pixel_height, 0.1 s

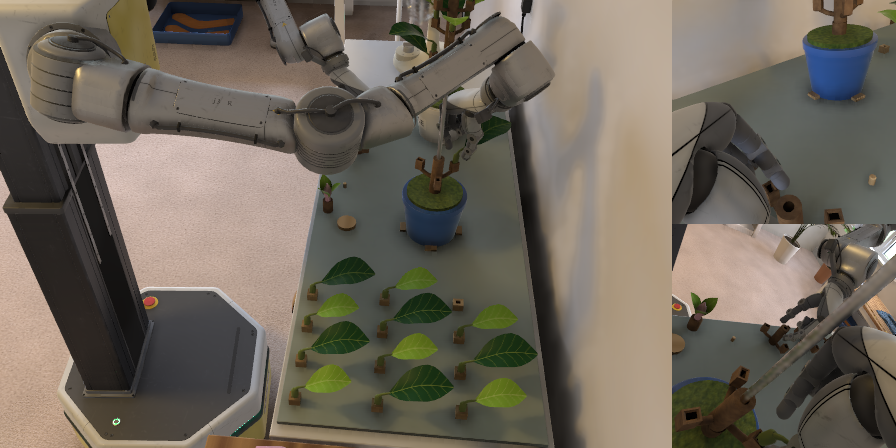R 218 790 1046, 3 100 2, -64 0 77, 13, tips 15 30 134, 16 72 135, 7 47 75, -11 45 68. L 19 926 1282, -17 89 -43, -93 0 36, 23, tips 14 -24 134, 16 -78 136, 7 -47 80, -11 -43 71. Base. Camera 998, -1 68 73, 100 1 0

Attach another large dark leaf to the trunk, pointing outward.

R464148223497515505501t500500500i500499500m499501503r500499503 L349133072t499500500i500501500m500500500r500500499 B500500500
